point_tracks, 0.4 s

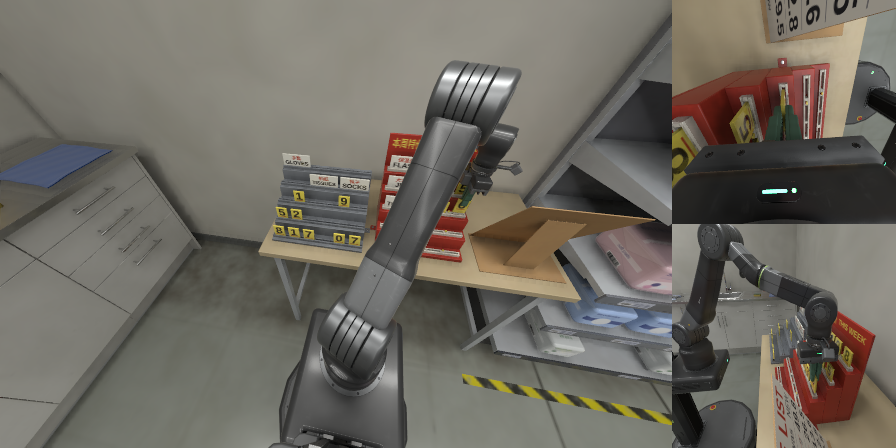R 443 -77 774, 0 68 73, -17 72 -67, 4. Base. Camera 702, 0 -69 -73
0: (479.5, 171.0, 0.687)
1: (462.4, 198.4, 0.783)
2: (463.9, 202.8, 0.766)
base: (0.000, 0.000, 0.000)

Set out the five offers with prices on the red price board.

0: (478.8, 172.1, 0.690)
1: (462.1, 199.7, 0.784)
2: (463.3, 203.4, 0.771)
